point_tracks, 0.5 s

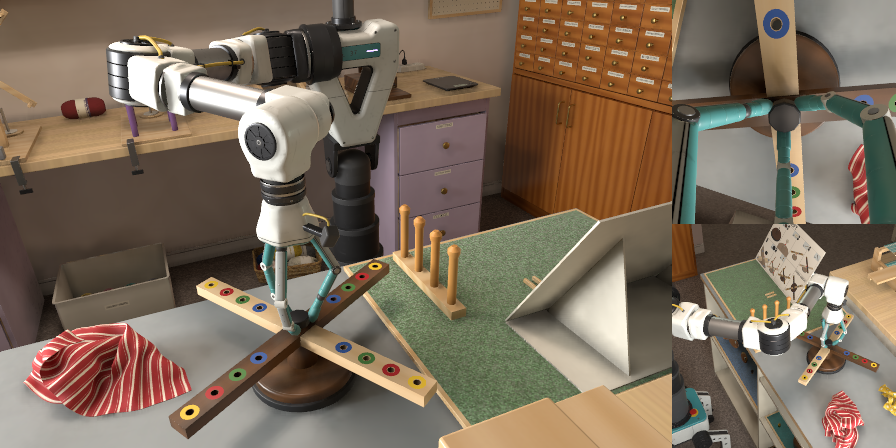R -58 143 788, 5 88 46, -95 18 -24, 26, tips 0 -20 198, 19 8 199, -16 9 199. Base. Camera 588, -6 -89 -46
0: (289.4, 249.4, 0.733)
1: (311.6, 314.5, 0.794)
2: (282.0, 321.3, 0.783)
3: (0.000, -0.020, 0.198)
4: (0.019, 0.008, 0.199)
5: (-0.016, 0.009, 0.199)
base: (0.000, 0.000, 0.000)

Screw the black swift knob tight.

0: (288.9, 249.2, 0.732)
1: (312.0, 314.2, 0.793)
2: (281.0, 321.2, 0.782)
3: (0.000, -0.021, 0.198)
4: (0.020, 0.008, 0.199)
5: (-0.018, 0.009, 0.199)
